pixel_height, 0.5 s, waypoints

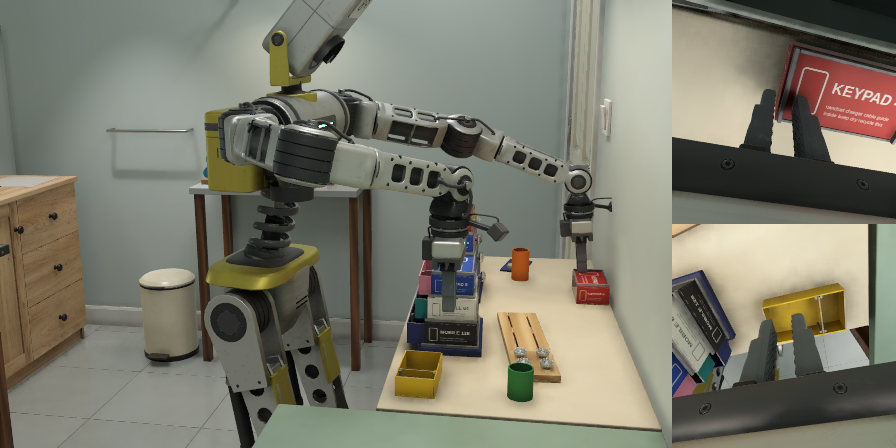R 187 434 1299, 1 100 0, -24 0 -97, 16. L 575 522 1816, 9 100 -2, -20 0 -98, 17. Base. Camera 577, 0 22 98, 100 2 0

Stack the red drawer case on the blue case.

L580263060500500500483 B500500500
